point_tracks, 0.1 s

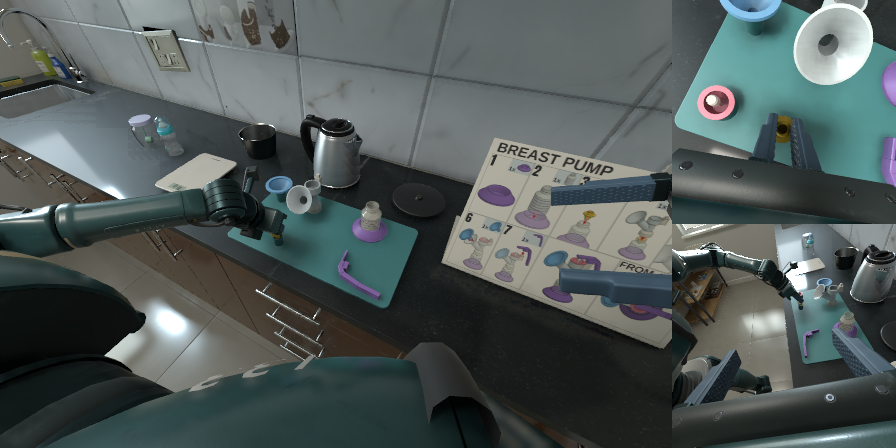R 225 8 247, -79 3 61, 45 -65 62, 110. L -149 6 636, 18 21 96, 94 23 -23, 17. Base. Head 19 46. Camera 528, 0 -70 -72
0: (809.6, 230.1, 0.174)
1: (578.6, 285.2, 0.207)
2: (563.5, 192.2, 0.287)
10: (250.0, 213.4, 0.521)
11: (281.1, 227.3, 0.631)
12: (267.8, 223.8, 0.640)
base: (0.000, 0.000, 0.000)
head: (0.332, 0.801)

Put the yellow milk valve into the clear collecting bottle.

0: (810.3, 230.3, 0.174)
1: (579.0, 285.3, 0.207)
2: (563.7, 192.2, 0.287)
10: (253.5, 203.0, 0.503)
11: (284.1, 219.1, 0.615)
12: (272.2, 215.9, 0.622)
